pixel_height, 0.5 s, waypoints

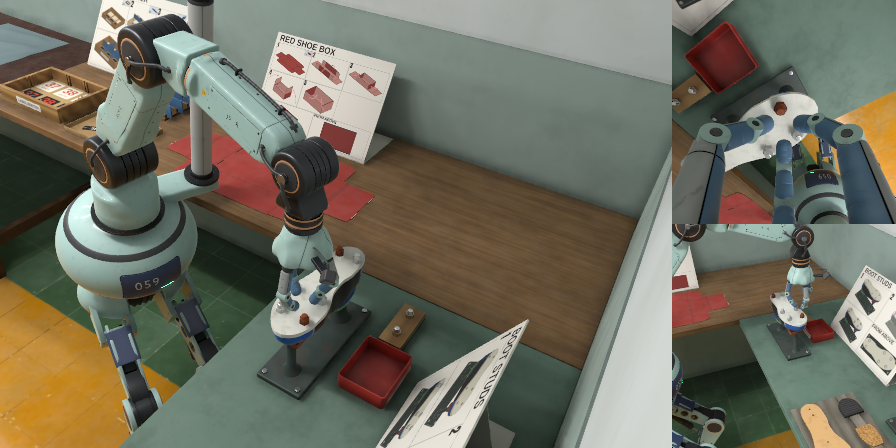R -25 697 724, -1 100 0, -100 -1 5, 24, tips 0 -21 146, 17 10 146, -17 10 147. Camera 915, 3 60 80, 100 -5 0

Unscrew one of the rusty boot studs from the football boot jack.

R303316171499499499501t500499500i500501500m499500500
